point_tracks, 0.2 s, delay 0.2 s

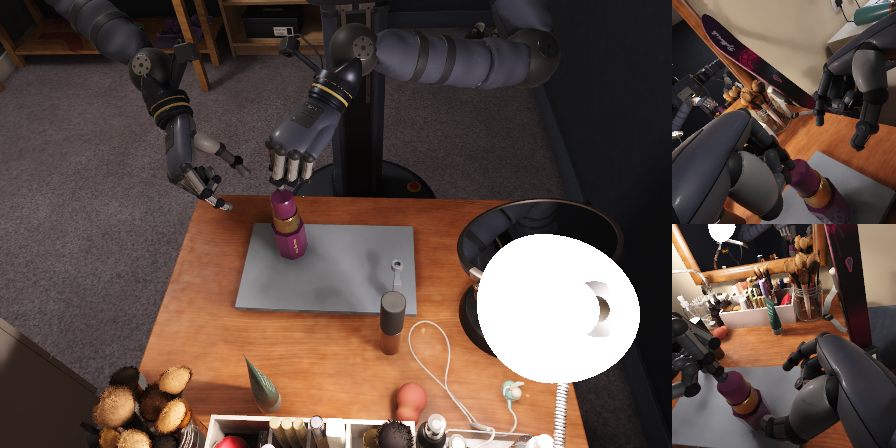R -163 -59 722, 74 54 39, -26 77 -58, 39, tips 15 10 124, 15 84 125, 6 44 74, -10 40 66, -21 39 59. L -82 -61 696, -21 77 61, 54 -43 73, 0, tips 21 -44 80, 17 -48 125, 6 -44 75, -10 -40 66, -22 -39 59. Camera 674, -5 -62 -78
0: (166.0, 139.9, 0.675)
1: (239.8, 173.2, 0.739)
2: (225.4, 200.0, 0.705)
3: (0.015, 0.010, 0.124)
4: (0.015, 0.084, 0.125)
5: (0.006, 0.044, 0.074)
6: (-0.010, 0.040, 0.066)
7: (-0.021, 0.039, 0.059)
10: (293.2, 111.7, 0.623)
11: (285.4, 180.9, 0.703)
12: (277.3, 185.6, 0.689)
13: (0.021, -0.044, 0.080)
14: (0.017, -0.048, 0.125)
15: (0.006, -0.044, 0.075)
16: (-0.010, -0.040, 0.066)
17: (-0.022, -0.039, 0.059)

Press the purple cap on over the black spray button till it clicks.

0: (166.2, 139.9, 0.675)
1: (240.1, 173.2, 0.739)
2: (225.6, 200.0, 0.705)
4: (0.015, 0.083, 0.125)
5: (0.007, 0.044, 0.074)
7: (-0.021, 0.040, 0.059)
10: (295.5, 120.5, 0.635)
11: (287.6, 187.6, 0.715)
12: (279.7, 192.4, 0.701)
14: (0.018, -0.048, 0.124)
